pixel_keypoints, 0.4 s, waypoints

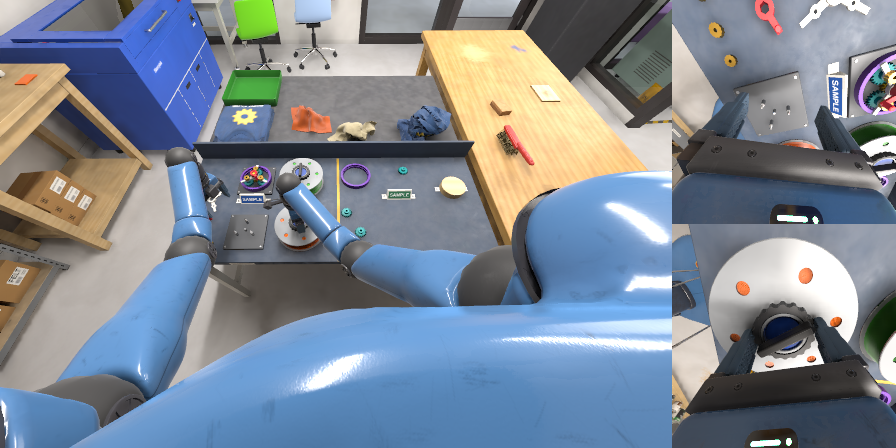R -148 -13 889, -1 48 88, -33 -83 45, 81. L -448 -76 845, 0 48 88, 42 -79 44, 94. Base. Camera 853, 0 -48 -88

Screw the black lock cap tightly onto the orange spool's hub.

R458470510460511510465482507 L364438502391452502371486502 B500500500
